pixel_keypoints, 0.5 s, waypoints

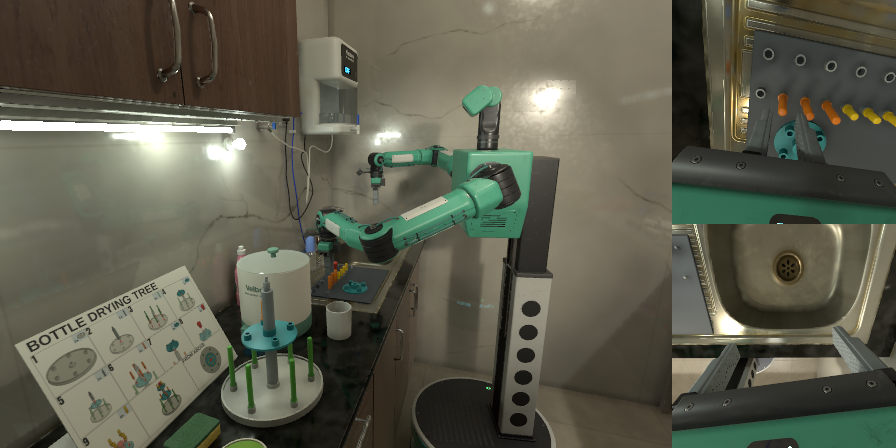R 208 -122 1868, 2 97 23, 17 -23 96, 110. L -27 181 1442, 2 97 23, 34 -22 91, 27. Base. Camera 609, -2 -97 -23

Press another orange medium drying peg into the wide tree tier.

R539429500 L492525499 B500500500
